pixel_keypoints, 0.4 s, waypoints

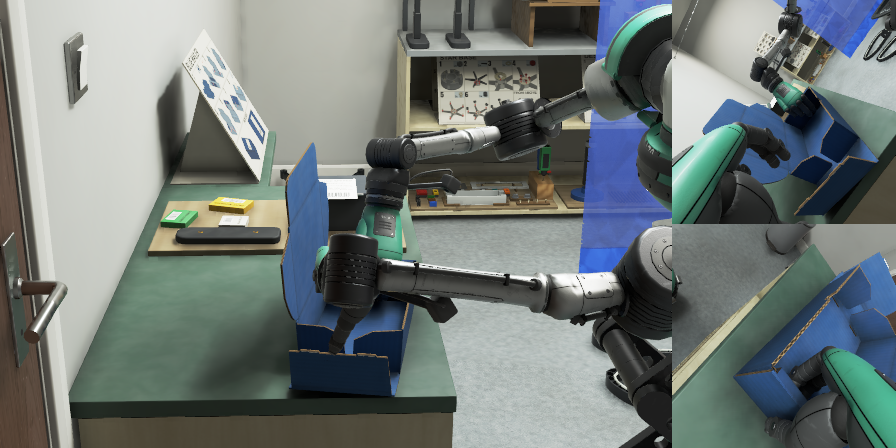R 65 109 1621, -19 83 53, 1 54 -84, 3, tips 17 33 124, 21 52 122, 4 50 121, -10 44 55, -22 42 50. L 10 116 1229, -23 68 70, -24 65 -72, 64, tips 15 -7 124, 24 -86 125, 6 -87 125, -10 -40 66, -22 -39 60. Base. Camera 682, -1 -94 -35

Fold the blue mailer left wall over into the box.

R555523505539609503540619506t503540479i499487494m501493496r500500500l500500500 L528552497497686499512614496t500500500i500501500m500501500r500500501l501500500 B500500500
